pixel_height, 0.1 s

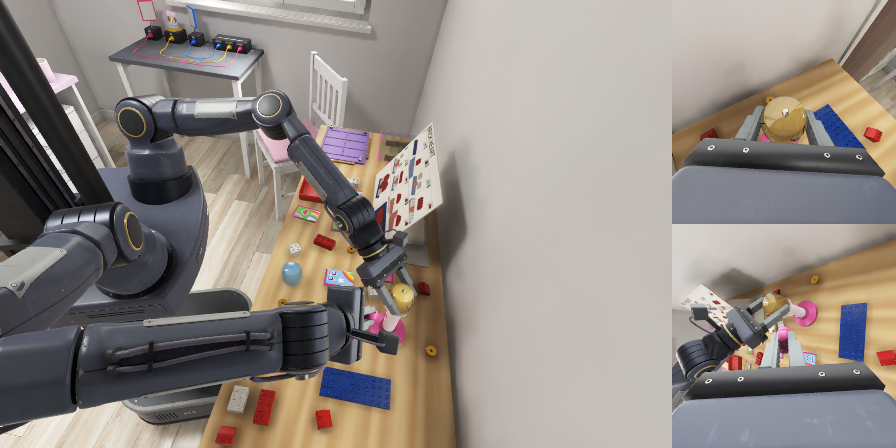R 102 534 287, 51 69 51, -2 60 -80, 11. L 204 632 380, 55 64 -55, -70 0 -71, 57. Base. Camera 794, 6 72 69, 100 -8 0

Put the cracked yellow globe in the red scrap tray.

R366314260500500500489 L404295181500500500494 B500500500
